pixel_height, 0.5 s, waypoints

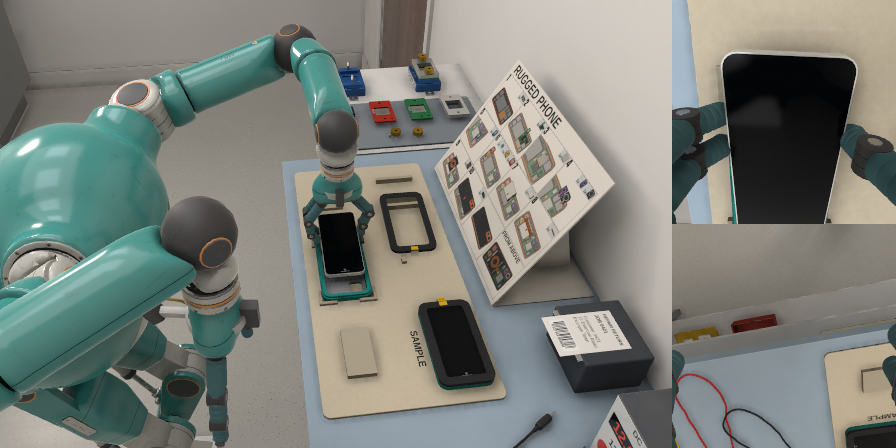R -133 624 430, 0 100 0, 1 0 100, 126, tips 0 -75 146, 12 74 147, -12 74 147. L -2 785 869, 0 100 5, 99 -1 11, 67, tips 0 44 145, 12 -41 146, -12 -41 147. Base. Camera 834, 0 66 75, 100 1 0

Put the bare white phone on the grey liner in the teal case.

R229375210 L338242043500499500486t500481497i500516498m500515498 B500500500
